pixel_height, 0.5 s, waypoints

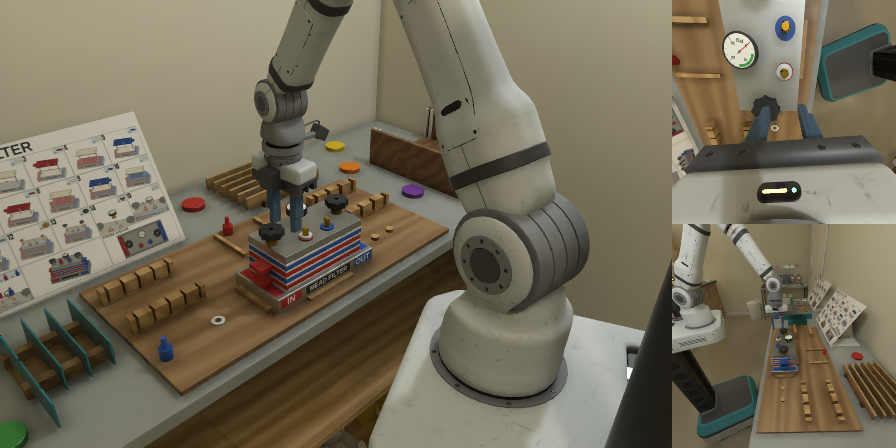R -84 523 908, 0 100 0, 78 0 -63, 40. Base. Camera 703, 1 50 86, 100 -1 0

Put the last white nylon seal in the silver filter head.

R260233169499457499500
